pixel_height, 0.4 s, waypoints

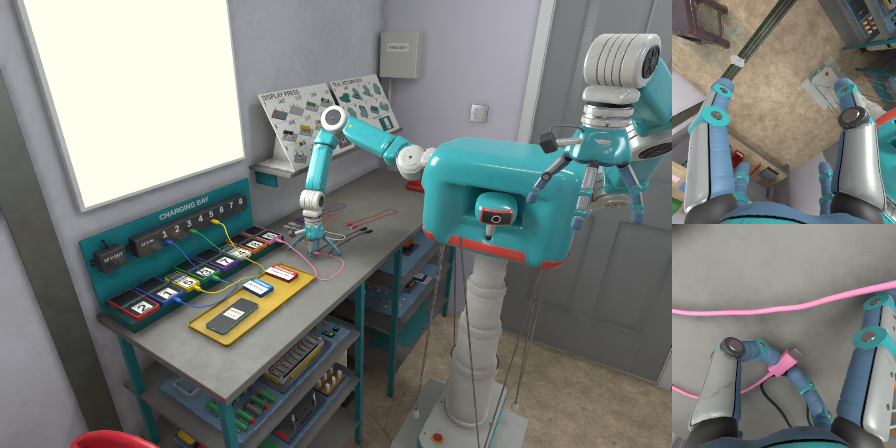R -91 739 1323, 0 100 0, 22 0 97, 16, tips 0 -14 111, 96 0 108, 0 15 111, -95 0 109. L 385 253 597, -1 100 0, -84 -1 55, 126, tips 0 73 123, 73 0 123, 0 -73 123, -73 0 123. Base. Camera 741, -1 42 91, 100 2 0

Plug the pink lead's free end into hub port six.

R314253003500500500484t500505498i497500502m500492496r502500502 L581205488500500499500m500500500 B500500501
